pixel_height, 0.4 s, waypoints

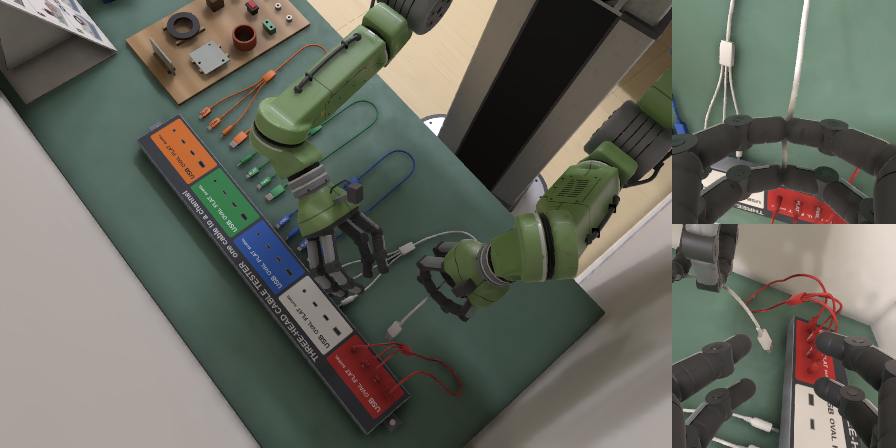R 93 870 249, 50 39 -77, -66 -40 -64, 43, tips 18 -29 146, 18 30 147, -18 30 146, -18 -30 147. L 214 885 242, -27 96 6, 65 23 -72, 0, tips 18 7 132, 18 -5 132, -18 -7 132, -18 6 132. Base. Camera 980, 6 93 36, 100 -6 0

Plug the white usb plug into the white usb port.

R365281110498499501501t500500500i500501500m500500500r500500500 L443287107503495505500t500486489i500522483m500523483r500477483 B500500500
